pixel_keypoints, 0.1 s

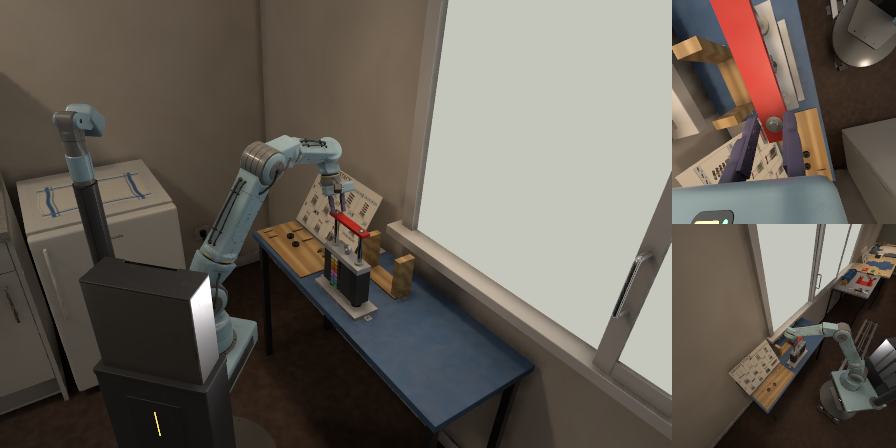R -5 -48 1627, 13 97 22, -88 21 -41, 28. Base. Camera 1108, 3 -86 -50

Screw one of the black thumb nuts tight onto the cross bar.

R493423500504473500491478500 B500500500
